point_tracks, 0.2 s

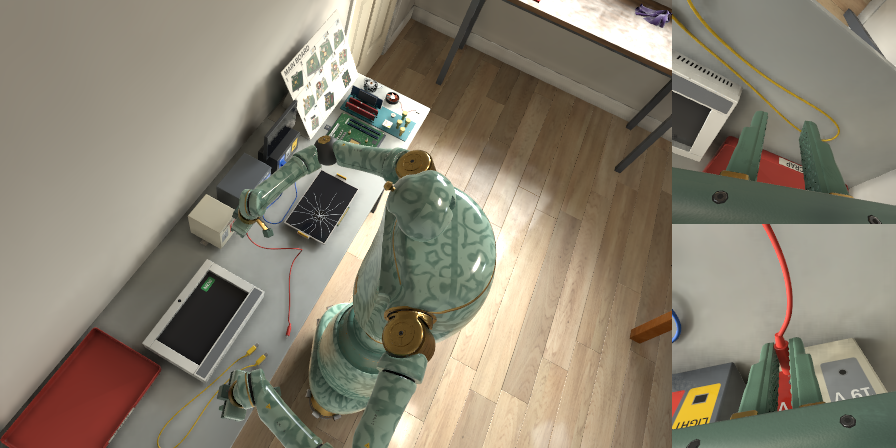R -306 22 1645, -31 40 86, -46 73 -50, 11. L -286 457 1300, -47 40 78, -12 85 -51, 29. Base. Camera 1525, 15 -49 -86
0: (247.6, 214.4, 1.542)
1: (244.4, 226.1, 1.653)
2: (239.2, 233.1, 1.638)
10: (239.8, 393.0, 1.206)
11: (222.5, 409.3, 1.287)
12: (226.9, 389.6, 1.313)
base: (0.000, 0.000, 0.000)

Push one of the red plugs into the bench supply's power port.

0: (247.5, 214.2, 1.542)
1: (243.8, 226.5, 1.652)
2: (239.5, 232.3, 1.639)
10: (239.8, 393.1, 1.206)
11: (222.5, 409.3, 1.287)
12: (226.9, 389.7, 1.313)
